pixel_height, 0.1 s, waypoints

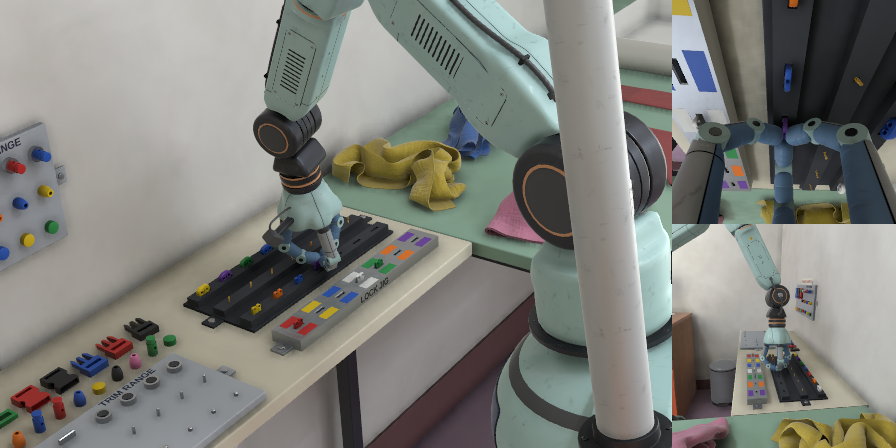R -80 834 1483, 12 98 17, -43 -10 89, 2, tips 0 -10 133, 8 6 133, -7 4 132. Base. Camera 855, -3 46 89, 100 7 0

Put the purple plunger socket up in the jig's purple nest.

R322257027500500500498t500502499i498498498m500500500 B499500500
